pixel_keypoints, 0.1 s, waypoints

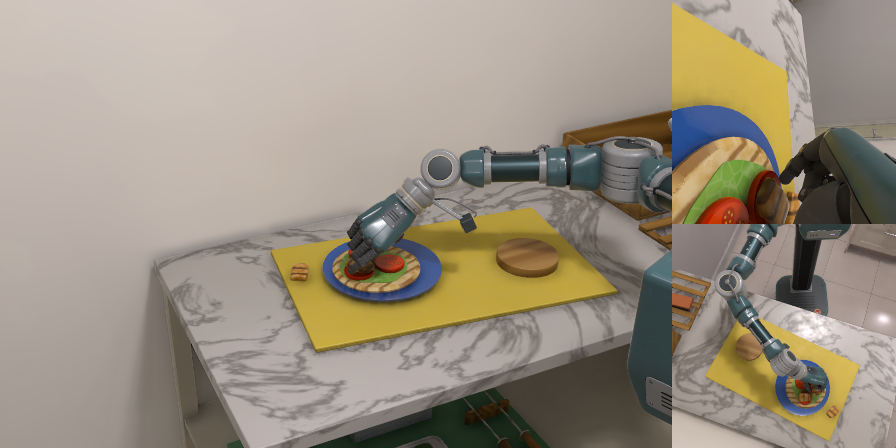R 48 69 1636, -47 57 68, -56 41 -73, 25, tips 14 19 124, 15 75 126, 6 43 73, -10 40 64, -22 40 57. Base. Camera 920, -1 -87 -49

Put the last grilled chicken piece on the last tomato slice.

R558481492t501500500i500500500m500500502r500500502l500500501 B500500500
